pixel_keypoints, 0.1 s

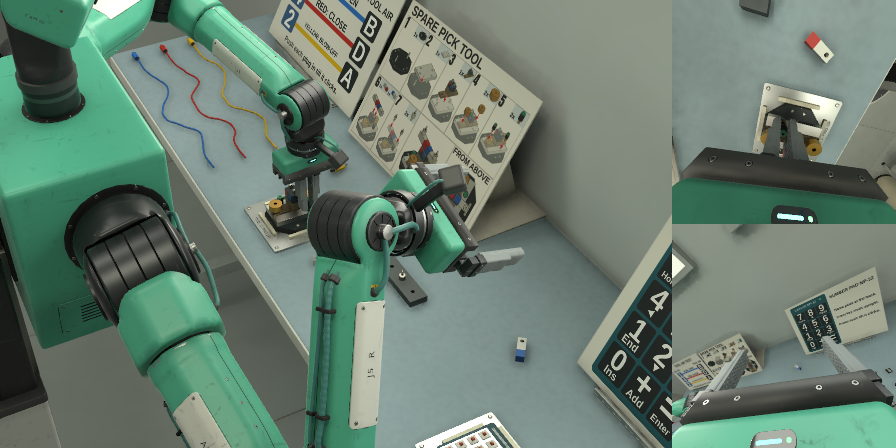R 169 -10 1204, 73 -6 68, 47 78 -42, 110. L -51 -41 1915, 3 77 64, -86 34 -38, 10. Base. Camera 2125, -2 -77 -64

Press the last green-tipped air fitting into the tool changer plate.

R574495500616421500675552500 L468388501467470502477465500 B500500500
